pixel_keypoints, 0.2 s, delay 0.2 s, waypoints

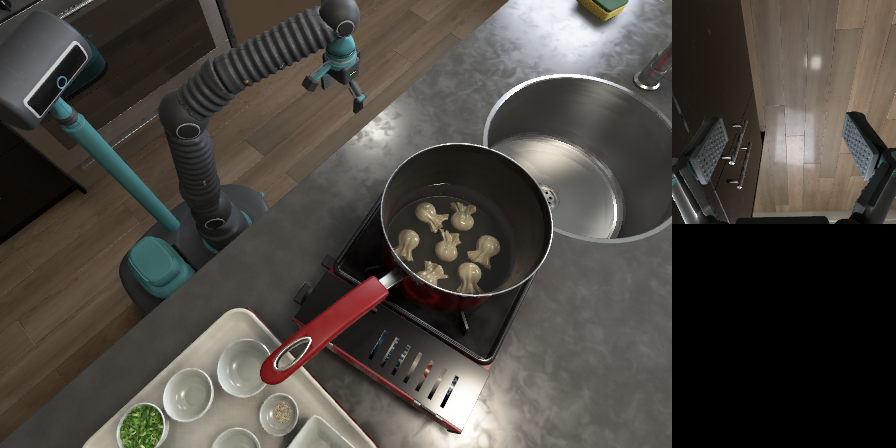R 15 -309 1024, 3 41 91, -71 -63 31, 96. Camera 1644, -3 -41 -91

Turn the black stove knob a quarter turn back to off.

R503253485520328487489292486
